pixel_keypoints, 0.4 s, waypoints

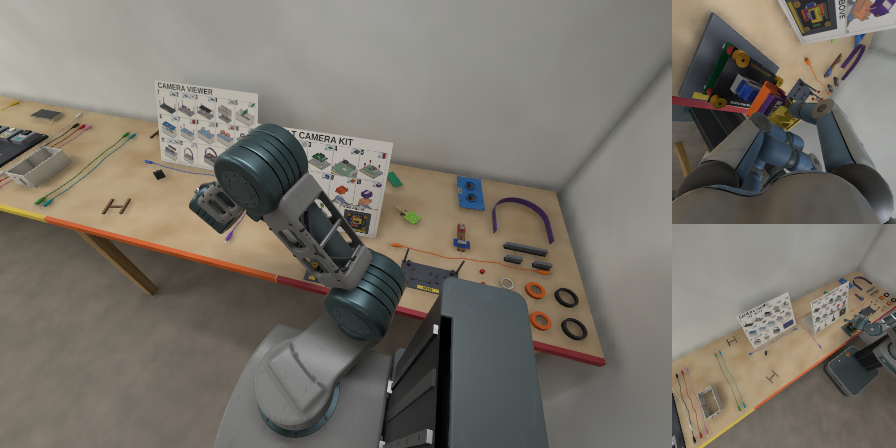R -17 46 758, 75 43 51, 62 -19 -76, 0, tips 0 21 129, 23 0 161, 0 -19 96, -23 0 161. Base. Head -74 50. Camera 750, 0 -64 -77

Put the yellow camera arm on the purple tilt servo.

R456498485490526496495525496t500507492i486500494m500495502r514500494 B500500500
